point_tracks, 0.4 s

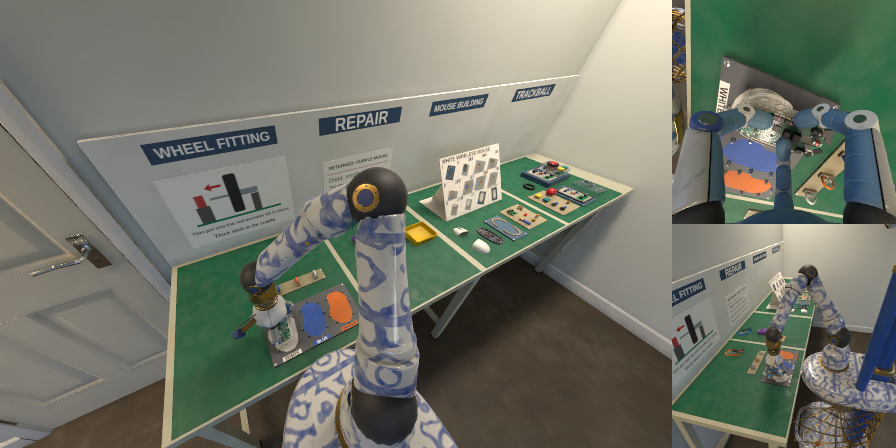R -178 309 669, 0 76 65, -33 -62 71, 28, tips 0 -22 132, 19 10 132, -20 11 132. Base. Camera 1563, 0 -76 -66
0: (267.5, 305.8, 0.591)
1: (276.5, 334.3, 0.652)
2: (274.2, 319.1, 0.686)
3: (0.000, -0.022, 0.132)
4: (0.019, 0.010, 0.132)
5: (-0.020, 0.011, 0.132)
base: (0.000, 0.000, 0.000)

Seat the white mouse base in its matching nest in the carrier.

0: (267.5, 306.2, 0.591)
1: (276.1, 332.3, 0.658)
2: (274.5, 321.6, 0.682)
3: (0.000, -0.022, 0.131)
4: (0.015, 0.011, 0.131)
5: (-0.015, 0.010, 0.130)
